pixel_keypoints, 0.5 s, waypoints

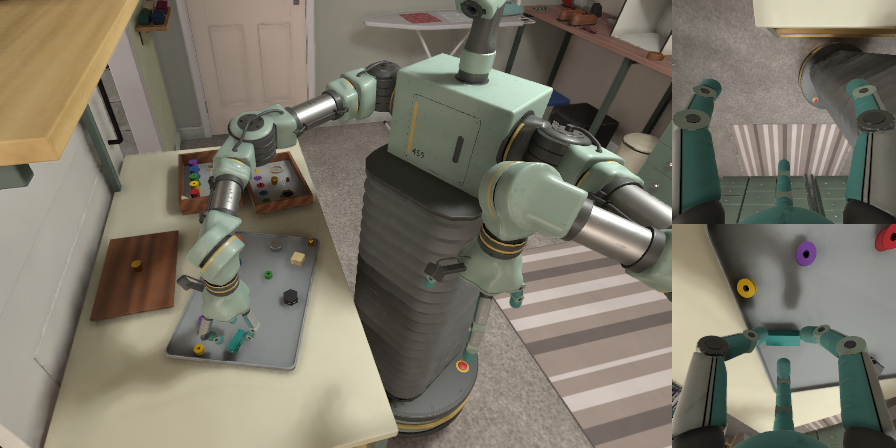R -215 221 820, -6 74 67, 75 -41 52, 43, tips 0 -29 147, 26 15 147, -26 14 147. L 220 140 643, -3 75 66, -69 -49 53, 142, tips 0 82 147, 71 -41 147, -71 -41 147. Base. Camera 764, 3 -75 -66

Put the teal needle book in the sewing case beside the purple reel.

R391615522385678521410655519t500500500i500500500m500500500 L654551500593585500679675500 B500500500
